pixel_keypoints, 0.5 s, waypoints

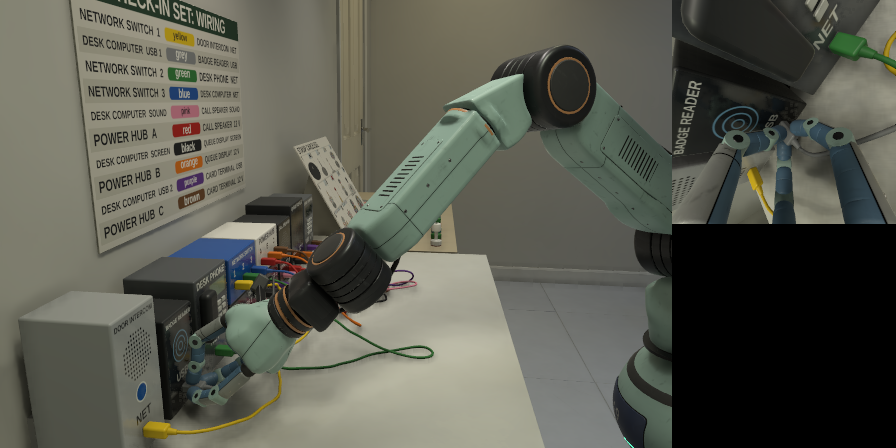R -176 200 689, -76 59 28, 62 78 6, 9, tips 0 -5 144, 15 8 146, -13 8 147. Base. Camera 381, -1 -98 -22

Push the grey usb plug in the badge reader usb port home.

R433653498352704497377750499t500481502i508504500m493504500 B500500500
